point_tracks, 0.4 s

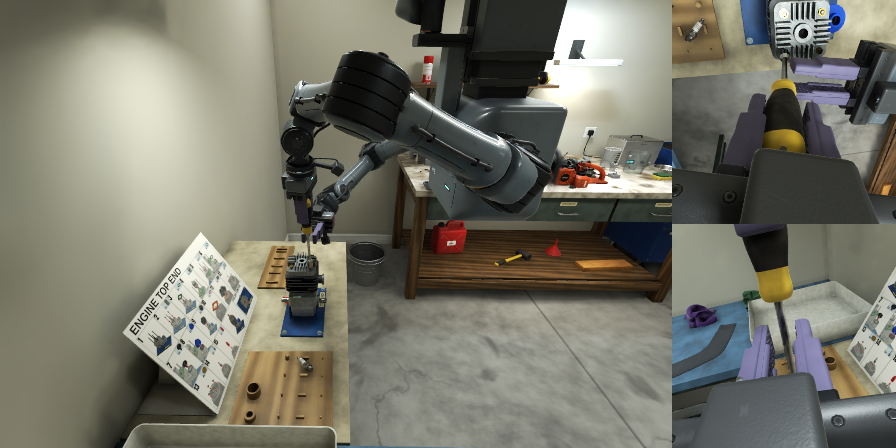R -73 36 930, -19 46 -87, -98 -9 16, 20. L -80 -25 862, 2 80 60, 23 -59 78, 31. Base. Camera 772, 0 -89 -46
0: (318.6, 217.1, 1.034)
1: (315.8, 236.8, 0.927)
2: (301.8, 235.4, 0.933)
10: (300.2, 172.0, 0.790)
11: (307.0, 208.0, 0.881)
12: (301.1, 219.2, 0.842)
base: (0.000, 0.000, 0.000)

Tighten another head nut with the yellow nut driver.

0: (318.7, 217.7, 1.036)
1: (316.0, 237.5, 0.929)
2: (302.0, 236.1, 0.935)
10: (300.4, 172.7, 0.793)
11: (309.4, 209.9, 0.879)
12: (299.4, 217.7, 0.853)
